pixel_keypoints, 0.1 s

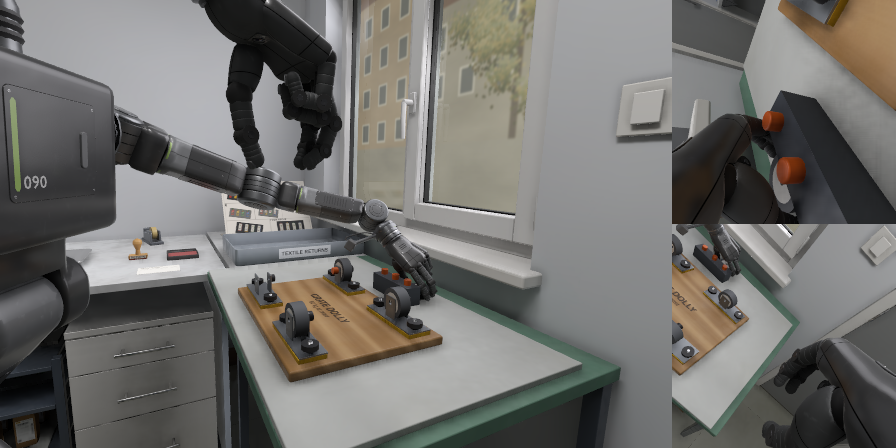R -52 -66 338, -2 99 15, 81 -8 58, 37, tips 15 21 124, 24 72 125, 6 73 125, -10 40 66, -22 39 59. L 210 167 919, 40 85 34, -43 -15 89, 72, tips 15 -3 125, 23 -90 125, 6 -90 126, -10 -40 66, -22 -39 59. Base. Camera 335, 2 -99 -15

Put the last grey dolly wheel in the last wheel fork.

R444192500419393505469396497t500500500i500500500m500499500r500500500l500500500 L564539499570588496591603504t500500500i500500500m500500500r500500500l500500500 B500500500
